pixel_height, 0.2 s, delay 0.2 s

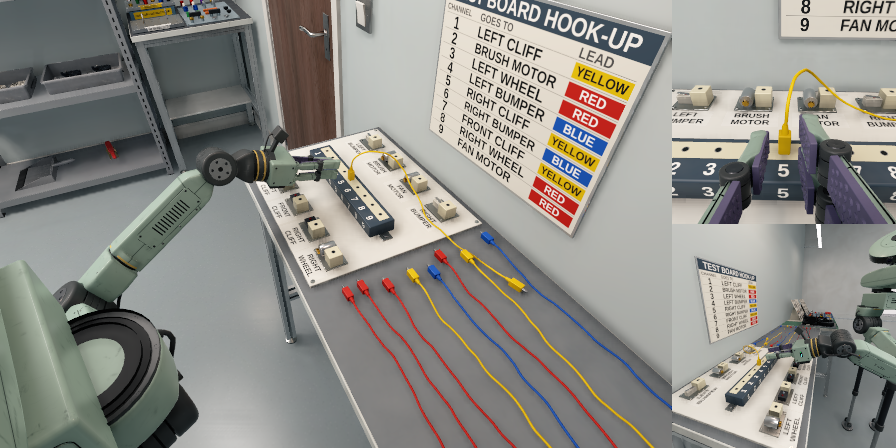R -38 498 760, 87 30 40, 42 0 -91, 22. Base. Camera 593, -3 66 75, 100 4 0

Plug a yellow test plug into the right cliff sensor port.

R328141172480483533500
